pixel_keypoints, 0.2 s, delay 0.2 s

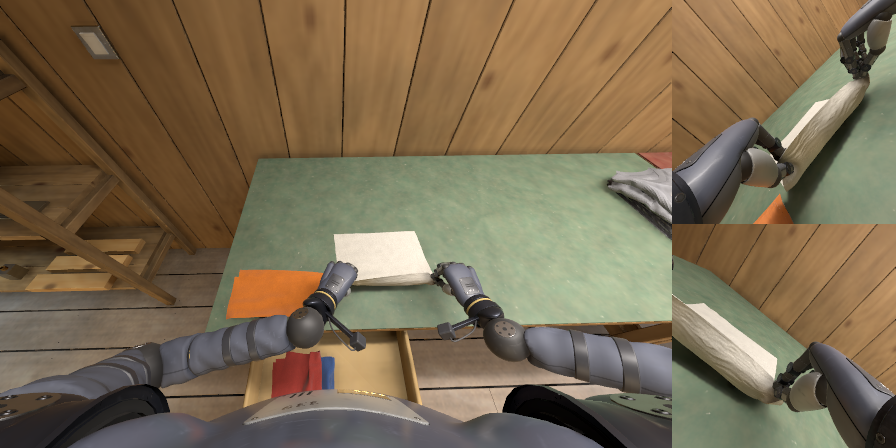R 281 148 628, -6 17 98, -11 -98 16, 0, tips 15 40 125, 21 48 125, 8 49 127, -12 47 122, -28 49 109. L 41 154 625, 22 22 95, -43 90 -11, 0, tips 14 -40 124, 21 -50 126, 8 -48 125, -13 -47 122, -27 -49 110. Base. Head 0 52. Camera 1452, 0 -62 -79

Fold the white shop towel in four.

R628622488601616490600605490t505535482i497482491m497488493r500500500l500500500 L504622487512619488515609488t506465482i498520490m497511495r500499500l500500500 B500500500
